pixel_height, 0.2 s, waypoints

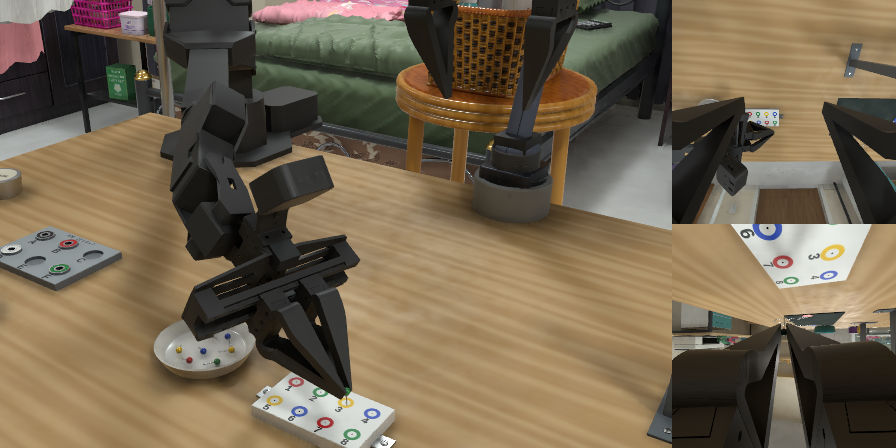R 3 346 473, 56 51 -65, 74 5 68, 4. L 118 159 595, 3 100 -1, 81 -3 -58, 66. Camera 408, 0 42 91, 100 0 0

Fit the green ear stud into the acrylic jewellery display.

R338380061500500500496
